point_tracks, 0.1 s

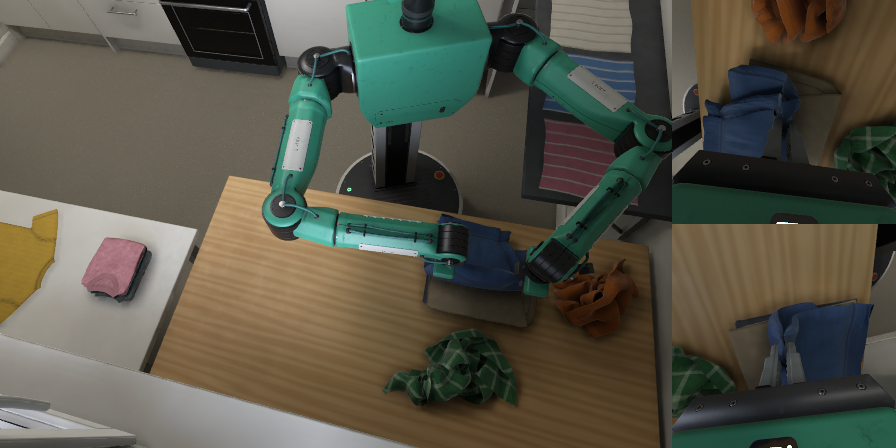R 278 104 1122, 13 30 94, 21 -94 27, 8. L 477 142 1081, 13 31 94, -22 94 -28, 7. Base. Camera 1984, -9 -43 -90
0: (446.1, 251.8, 1.008)
1: (440.2, 268.0, 1.118)
2: (441.7, 257.7, 1.125)
10: (538.6, 269.2, 0.968)
11: (523.1, 284.4, 1.077)
12: (524.2, 273.9, 1.085)
base: (0.000, 0.000, 0.000)

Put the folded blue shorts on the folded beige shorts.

0: (445.9, 252.1, 1.009)
1: (440.2, 267.5, 1.118)
2: (441.5, 258.6, 1.125)
10: (538.5, 270.0, 0.968)
11: (522.9, 284.4, 1.078)
12: (523.9, 274.7, 1.085)
